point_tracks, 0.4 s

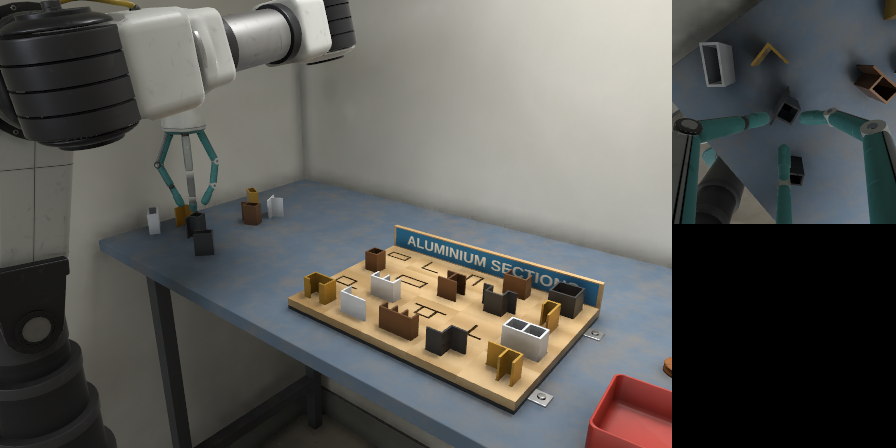R -292 -45 1103, 2 94 34, 97 6 -23, 40, tips 0 -26 199, 23 13 200, -22 13 199. Base. Camera 1217, -2 -94 -35
0: (185.1, 142.8, 1.063)
1: (178.4, 200.4, 1.110)
2: (205.1, 201.9, 1.097)
3: (0.000, -0.026, 0.199)
4: (0.023, 0.013, 0.200)
5: (-0.022, 0.013, 0.199)
base: (0.000, 0.000, 0.000)

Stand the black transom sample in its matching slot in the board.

0: (180.6, 141.4, 1.076)
1: (174.3, 198.2, 1.124)
2: (200.6, 199.7, 1.111)
3: (0.000, -0.025, 0.199)
